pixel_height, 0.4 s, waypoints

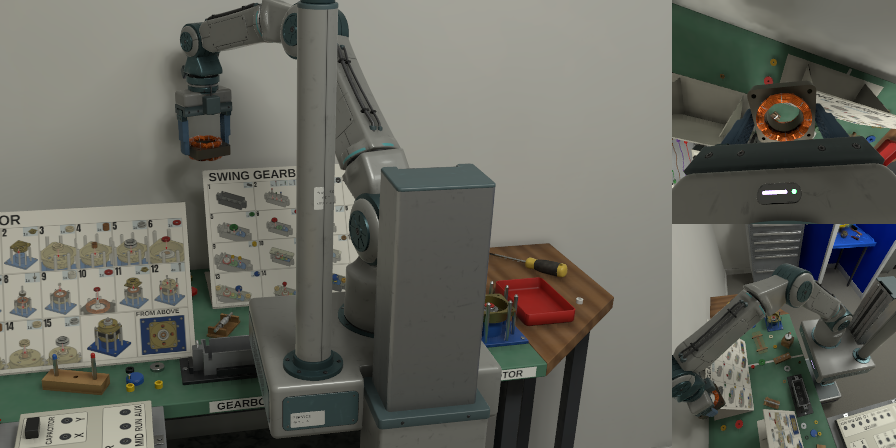R -268 516 1780, 0 100 0, 81 0 58, 83. Base. Camera 846, 1 36 93, 100 -2 0

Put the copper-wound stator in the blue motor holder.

R270156309499510499490 B500500500
